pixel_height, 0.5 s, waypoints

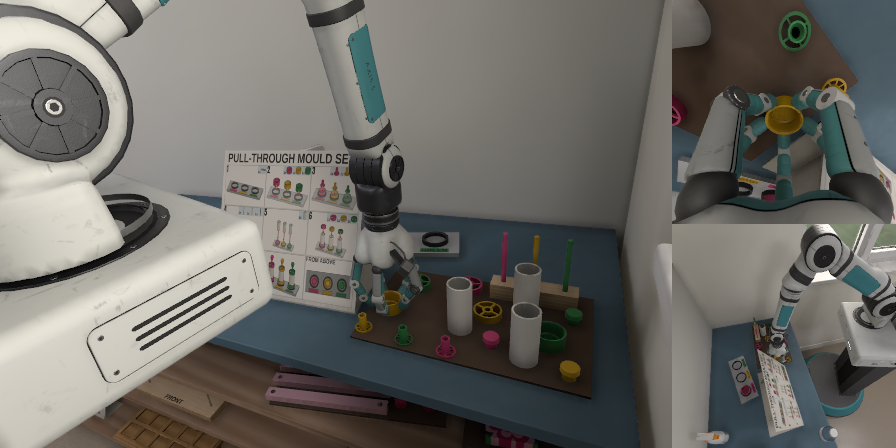R 35 464 647, 0 100 0, -77 0 64, 42, tips 0 -28 146, 27 -9 146, 17 24 146, -18 24 146, -27 -9 146. Base. Camera 495, -6 42 90, 99 13 0

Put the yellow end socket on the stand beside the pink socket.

R400274070500500500485t500508497i489504496m493491495r506491496l511504496
